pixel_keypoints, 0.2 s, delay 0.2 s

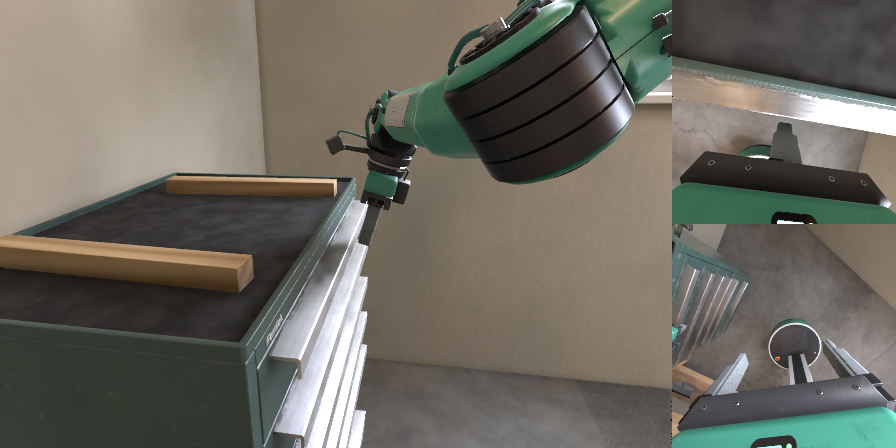R 399 -331 841, 2 95 32, 82 -19 53, 110. L 52 23 738, -24 91 35, 18 -31 93, 0. Camera 1182, -1 -95 -32

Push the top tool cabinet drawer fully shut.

R709148500681247500719248500 L543420503525514506523521499
